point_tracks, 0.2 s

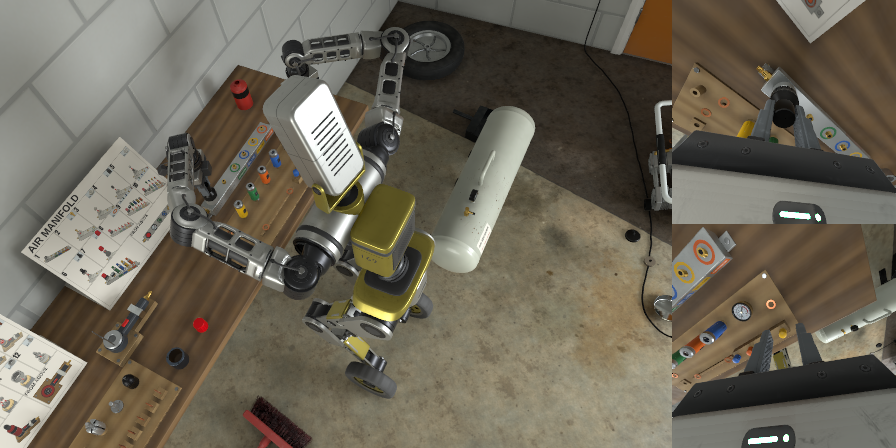R -97 -380 1714, 11 50 86, 73 -63 27, 33. L -403 -112 1665, 11 50 86, -5 -86 51, 27. Base. Camera 2234, -12 -50 -86
0: (297.9, 75.9, 1.611)
1: (298.2, 108.3, 1.707)
2: (310.6, 98.7, 1.721)
10: (191.3, 163.6, 1.561)
11: (205.2, 180.4, 1.676)
12: (204.0, 193.0, 1.653)
base: (0.000, 0.000, 0.000)

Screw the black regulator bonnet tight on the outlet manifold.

0: (298.0, 75.9, 1.611)
1: (298.3, 108.3, 1.707)
2: (310.7, 98.7, 1.721)
10: (191.3, 163.6, 1.561)
11: (206.4, 184.1, 1.668)
12: (202.8, 189.2, 1.660)
